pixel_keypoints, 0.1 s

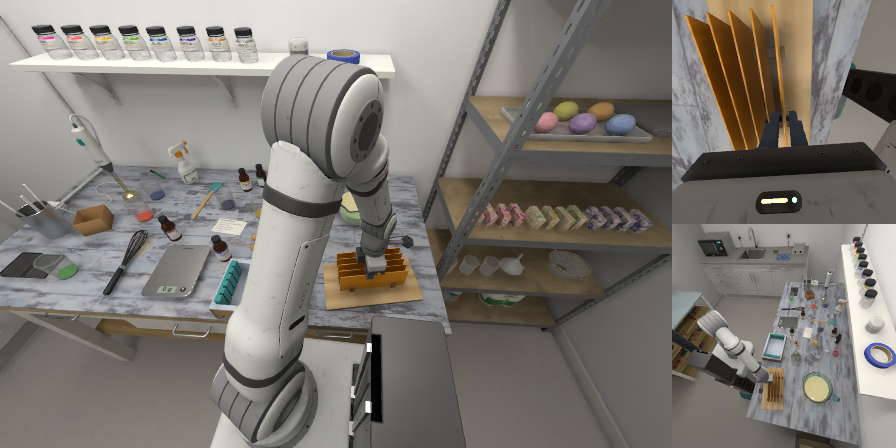R 101 146 749, 0 68 73, 12 73 -68, 14. Base. Head -84 47. Camera 757, 0 -68 -73

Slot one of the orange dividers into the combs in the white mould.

R535540519531568516532582517
